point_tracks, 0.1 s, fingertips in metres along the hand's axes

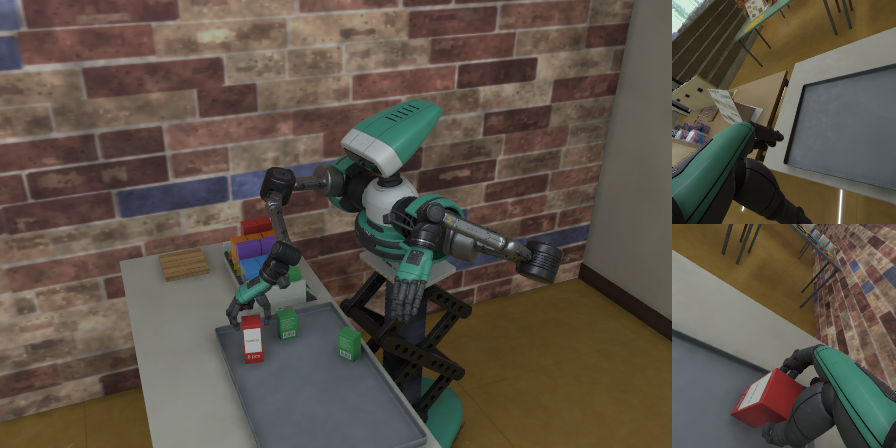R -228 267 1662, 1 90 44, -98 9 -16, 63, tips 15 7 124, 24 86 126, 6 86 125, -10 40 66, -22 39 60. L 169 188 1488, 2 90 44, 47 -39 79, 96, tips 15 12 123, 21 -106 124, 4 -106 125, -13 -107 122, -28 -104 102. Base. Camera 1914, 0 -90 -44
0: (247.3, 283.9, 1.609)
1: (265.9, 320.1, 1.669)
2: (235.0, 323.6, 1.656)
3 thumb: (0.015, 0.007, 0.124)
4 index: (0.024, 0.086, 0.126)
5 middle: (0.006, 0.086, 0.125)
6 ring: (-0.010, 0.040, 0.066)
7 little: (-0.022, 0.039, 0.060)
10: (406.4, 257.5, 1.435)
11: (413.7, 289.5, 1.533)
12: (395.3, 313.2, 1.442)
13 thumb: (0.015, 0.012, 0.123)
14 index: (0.021, -0.106, 0.124)
15 middle: (0.004, -0.106, 0.125)
16 ring: (-0.013, -0.107, 0.122)
17 little: (-0.028, -0.104, 0.102)
base: (0.000, 0.000, 0.000)

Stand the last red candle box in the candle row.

0: (247.4, 283.9, 1.609)
1: (264.3, 320.3, 1.668)
2: (236.8, 323.4, 1.657)
3 thumb: (0.015, 0.012, 0.124)
4 index: (0.024, 0.082, 0.126)
5 middle: (0.006, 0.081, 0.125)
7 little: (-0.021, 0.039, 0.060)
10: (406.3, 257.6, 1.435)
11: (413.7, 289.6, 1.533)
12: (395.3, 313.3, 1.442)
